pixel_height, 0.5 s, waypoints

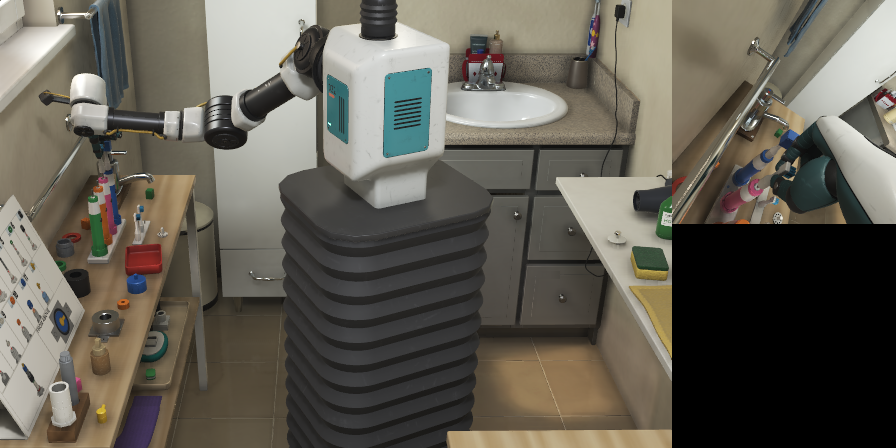R -566 805 2013, -6 100 7, 4 -7 100, 0, tips 16 37 123, 16 55 124, 7 45 62, -10 43 56, -22 42 51. Base. Camera 1040, 0 44 90, 100 0 0

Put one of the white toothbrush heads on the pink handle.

R100154227t500510497i502490496m500499500r500500500l501499501 B500500499
